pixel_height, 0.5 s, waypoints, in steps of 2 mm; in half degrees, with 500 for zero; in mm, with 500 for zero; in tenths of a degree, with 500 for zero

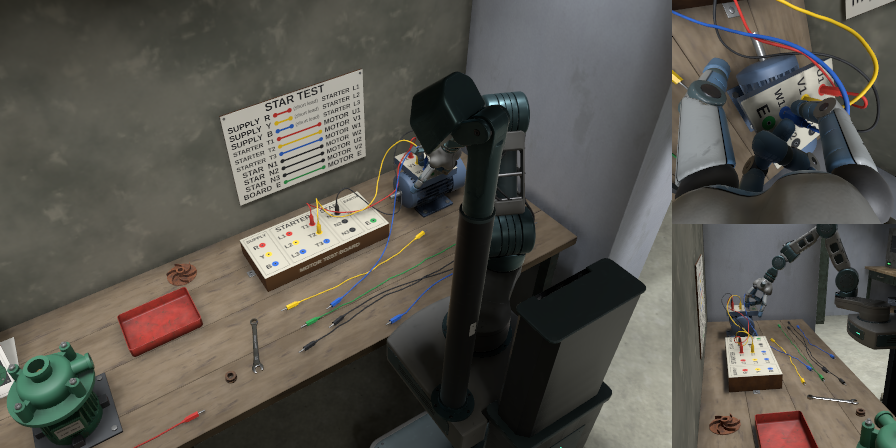R 221 1080 1439, -25 84 49, 58 -27 77, 54, tips 0 -96 156, 26 0 161, 0 -23 98, 6 0 141. Base. Camera 2006, -4 67 74, 100 7 0

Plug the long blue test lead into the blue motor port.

R429166462500487500501t500500500i480500492m500499500r506500495
